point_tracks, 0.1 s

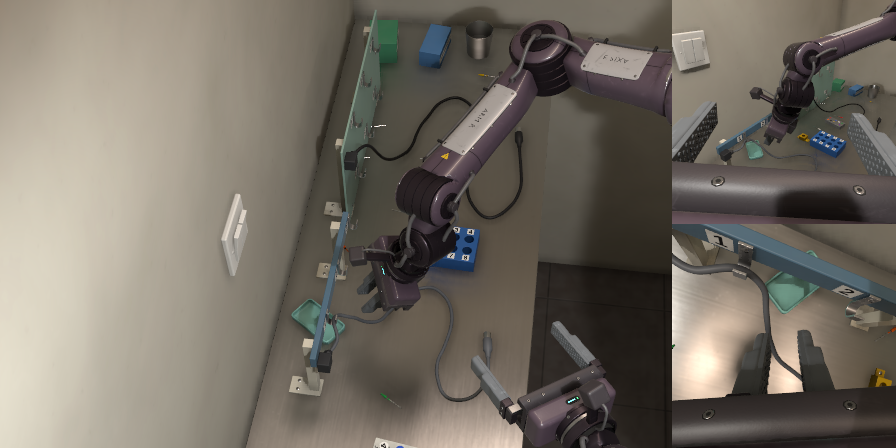R 52 121 1761, -41 47 79, -22 -88 41, 22. L 232 158 1352, -45 -62 64, 89 -33 31, 110. Camera 2381, -7 -63 -77
0: (399.8, 265.3, 1.667)
1: (369.5, 308.9, 1.753)
2: (363.7, 285.4, 1.770)
10: (575.8, 419.7, 1.276)
11: (561.8, 330.4, 1.372)
12: (475.1, 368.1, 1.332)

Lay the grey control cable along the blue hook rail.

0: (423.0, 250.7, 1.711)
1: (388.3, 300.1, 1.782)
2: (382.1, 278.4, 1.804)
10: (576.1, 418.0, 1.276)
11: (562.0, 329.0, 1.373)
12: (475.4, 366.6, 1.333)
